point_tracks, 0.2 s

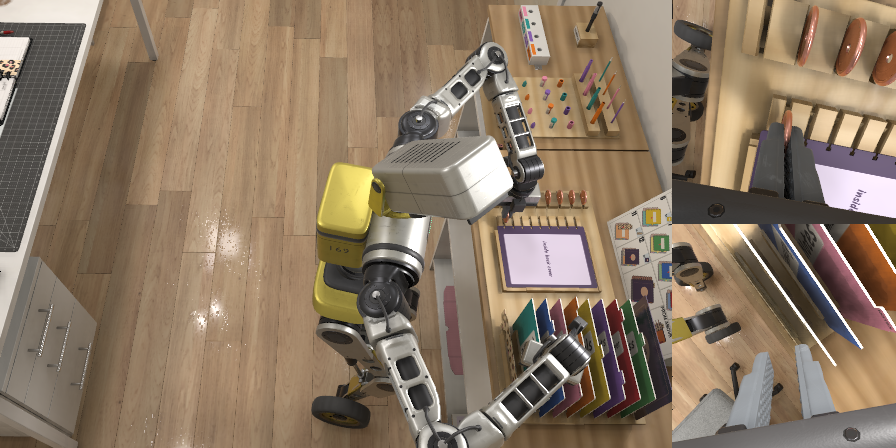R 429 304 1295, 7 33 94, 92 35 -19, 20. L 473 -30 1702, -1 51 86, 100 1 1, 3. Base. Camera 2310, 1 -51 -86
0: (553.6, 360.2, 1.182)
1: (529.4, 363.4, 1.299)
2: (548.1, 370.9, 1.291)
10: (517.8, 188.2, 1.598)
11: (510.2, 212.2, 1.702)
12: (501.9, 212.1, 1.702)
base: (0.000, 0.000, 0.000)

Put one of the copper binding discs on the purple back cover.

0: (553.5, 360.0, 1.182)
1: (529.3, 363.2, 1.299)
2: (548.0, 370.7, 1.291)
10: (515.7, 193.5, 1.615)
11: (508.0, 217.2, 1.719)
12: (500.8, 217.1, 1.719)
